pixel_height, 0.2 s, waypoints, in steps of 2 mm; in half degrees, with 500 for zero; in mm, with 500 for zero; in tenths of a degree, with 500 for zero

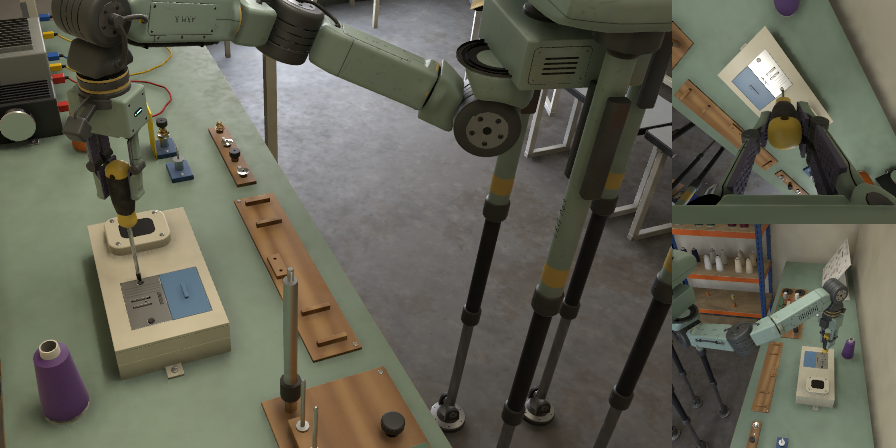R -276 583 830, 0 100 0, -96 0 29, 31. Base. Camera 1626, 2 61 79, 100 -4 0

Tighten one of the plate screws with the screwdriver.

R120184521500500500491 B500500500
